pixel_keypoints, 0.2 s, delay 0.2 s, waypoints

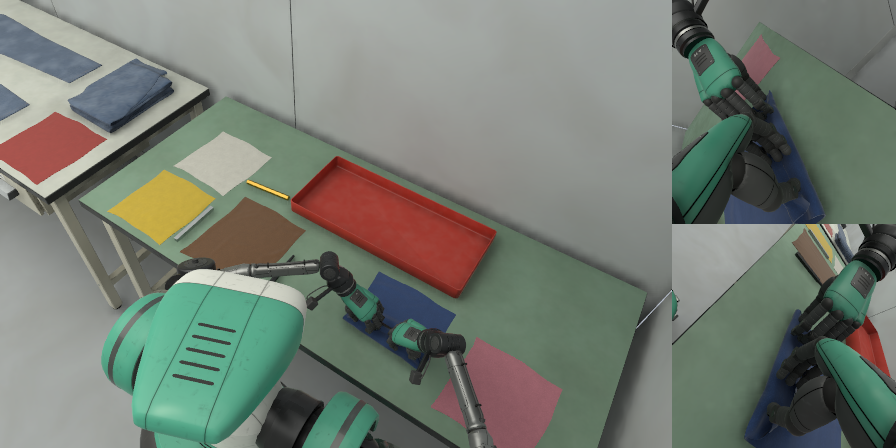R 181 337 1355, 9 54 84, -78 -49 39, 30, tips 15 24 124, 21 70 125, 4 69 125, -13 70 122, -27 72 109. L 72 274 1408, 9 55 83, -78 -48 40, 30, tips 15 -25 124, 21 -70 125, 4 -69 125, -13 -69 121, -28 -71 109. Base. Camera 1274, 3 -65 -76

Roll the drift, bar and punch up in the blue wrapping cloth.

R572654511577685511565672509t500500500i500500500m500500500r501500501l499500501 L528610511525634507534643512t501489499i500506499m500504499r500507500l500506500
